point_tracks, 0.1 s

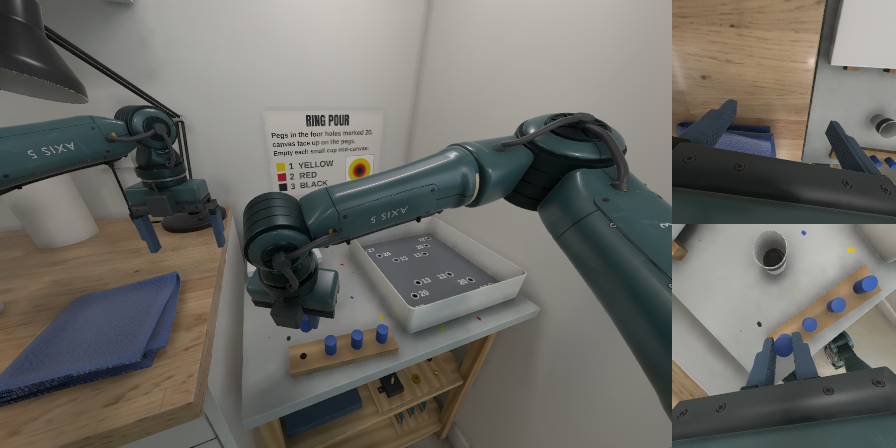R -50 155 368, 4 71 70, 98 10 -15, 21. L -291 37 441, 0 89 46, 99 -7 14, 110. Base. Head -9 28. Camera 410, 0 -89 -46
0: (291.7, 278.1, 0.284)
1: (292.8, 315.5, 0.371)
2: (316.6, 319.4, 0.365)
10: (165.9, 182.5, 0.385)
11: (222.2, 239.0, 0.450)
12: (150.8, 244.5, 0.432)
base: (0.000, 0.000, 0.000)
head: (-0.157, 0.480)

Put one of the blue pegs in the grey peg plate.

0: (315.2, 252.3, 0.303)
1: (314.7, 294.0, 0.390)
2: (331.4, 296.5, 0.385)
10: (166.1, 182.5, 0.385)
11: (222.3, 239.0, 0.450)
12: (150.9, 244.5, 0.432)
